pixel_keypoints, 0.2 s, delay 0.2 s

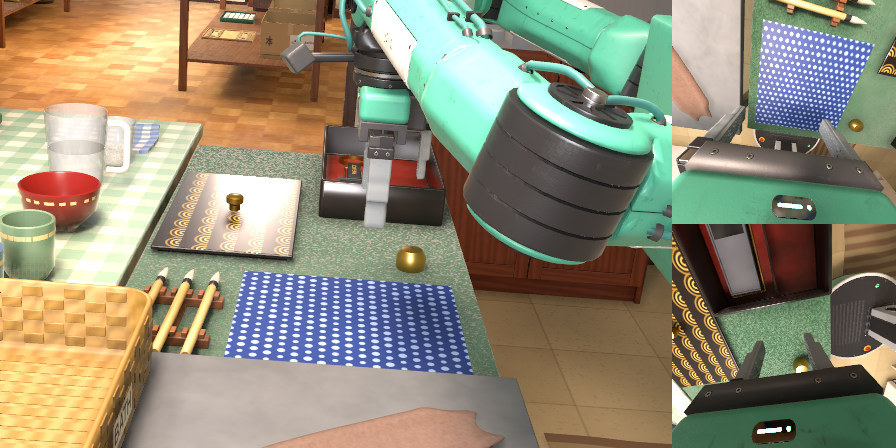R 87 -81 1396, -7 93 35, 100 7 1, 58. L 39 -30 1022, -8 93 35, 1 -36 93, 110. Base. Camera 1229, 8 -93 -35

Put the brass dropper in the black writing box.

R584316443547443444603449444 L547289499 B500500500
